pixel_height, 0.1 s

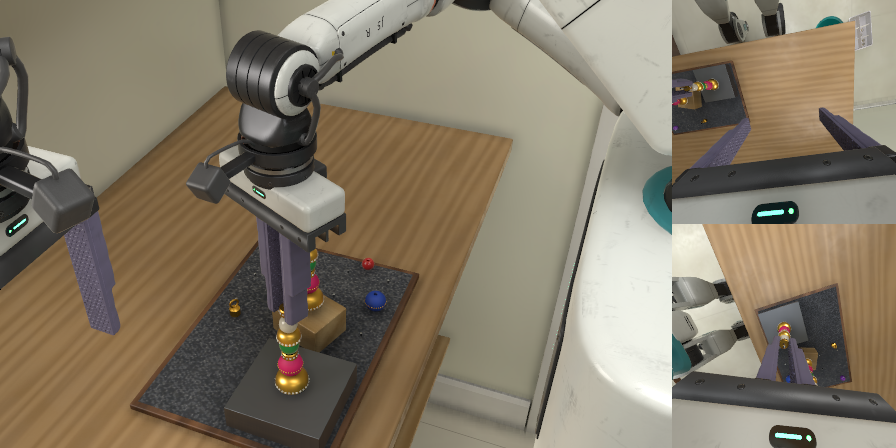R -54 524 558, 0 100 0, -68 0 73, 17. L -222 425 373, 0 100 0, -39 0 -92, 128. Base. Camera 692, 0 60 80, 100 1 0

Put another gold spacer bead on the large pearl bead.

R287307162500500500515 L045376267 B500500500
